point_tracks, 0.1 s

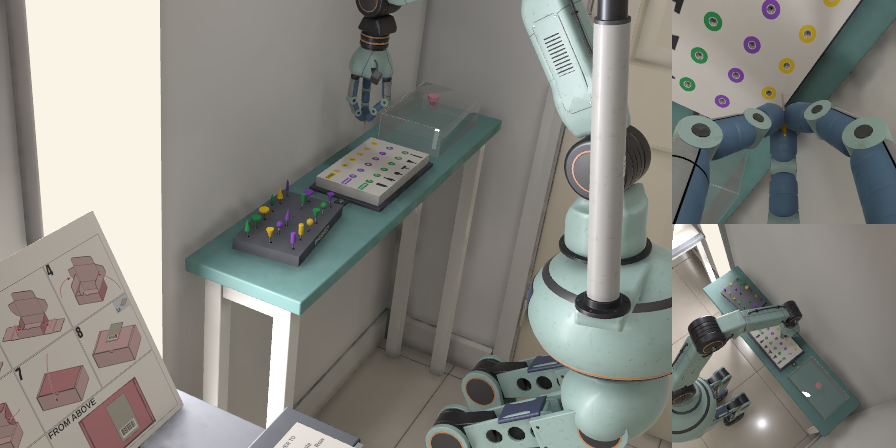R 63 -234 1971, -10 87 48, -89 -29 35, 1, tips 0 -8 146, 7 4 146, -8 4 146. Base. Camera 872, 9 -87 -49
0: (371.1, 59.0, 1.913)
1: (369.0, 114.1, 1.967)
2: (360.2, 111.7, 1.974)
3: (0.000, -0.008, 0.146)
4: (0.007, 0.004, 0.146)
5: (-0.008, 0.004, 0.146)
base: (0.000, 0.000, 0.000)

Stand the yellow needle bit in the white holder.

0: (377.9, 57.5, 1.952)
1: (375.9, 111.5, 2.007)
2: (367.6, 109.2, 2.014)
3: (0.000, -0.004, 0.144)
4: (0.002, 0.001, 0.143)
5: (-0.002, 0.001, 0.143)
